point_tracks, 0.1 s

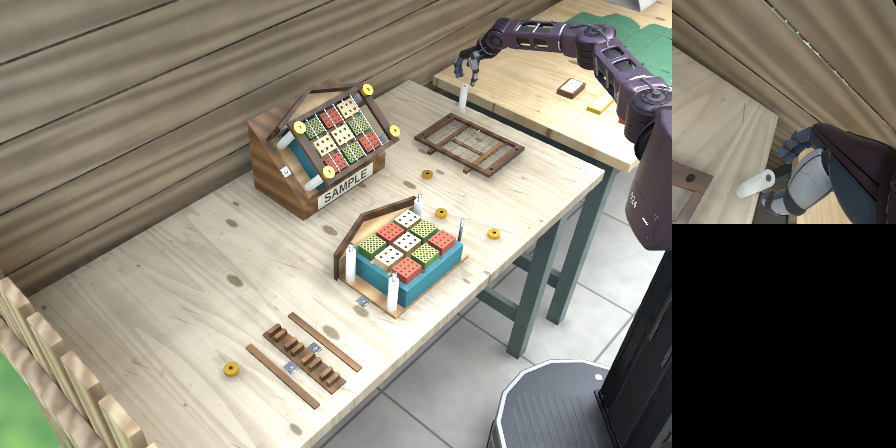R 374 -420 1888, 0 74 68, -51 -58 64, 44, tips 13 11 104, 20 67 105, 5 67 106, -9 34 55, -18 33 50. Base. Camera 1076, 0 -74 -67
0: (470.7, 38.4, 1.807)
1: (472.2, 81.9, 1.868)
2: (458.1, 72.2, 1.909)
3: (0.013, 0.011, 0.104)
4: (0.020, 0.067, 0.105)
5: (0.005, 0.067, 0.106)
6: (-0.009, 0.034, 0.055)
7: (-0.018, 0.033, 0.050)
base: (0.000, 0.000, 0.000)

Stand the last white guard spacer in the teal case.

0: (470.3, 38.4, 1.806)
1: (471.7, 82.1, 1.867)
2: (457.6, 72.2, 1.908)
4: (0.020, 0.068, 0.105)
5: (0.005, 0.068, 0.106)
